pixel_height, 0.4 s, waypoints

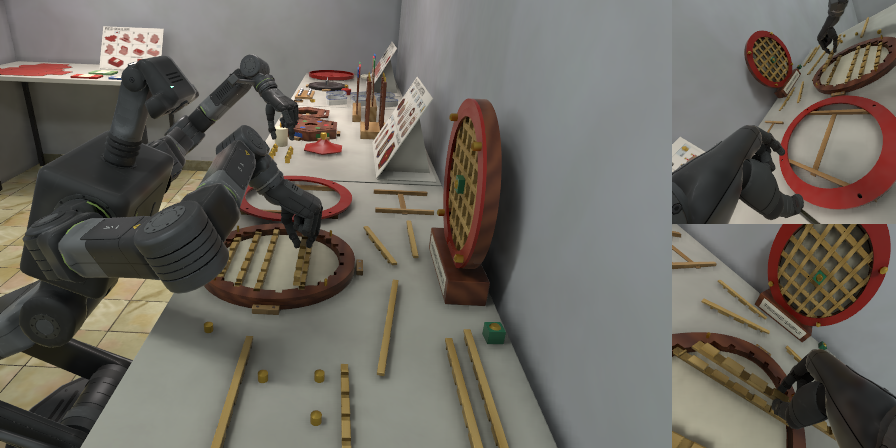R -48 460 901, 6 100 -1, 100 -6 -4, 1, tips 16 34 124, 16 56 125, 6 45 63, -10 43 56, -22 41 51. L -144 394 1459, 13 98 -12, -73 17 66, 41, tips 15 -8 124, 15 -85 126, 6 -44 74, -10 -40 66, -21 -39 60. Base. Camera 547, 1 42 91, 100 -4 0

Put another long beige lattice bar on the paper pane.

R288246049500500500499t501510497i502491497m500499500r500499500l500500500 L282134153500500500500t499500500i499500500m500500500r499500500l500500499 B500500500
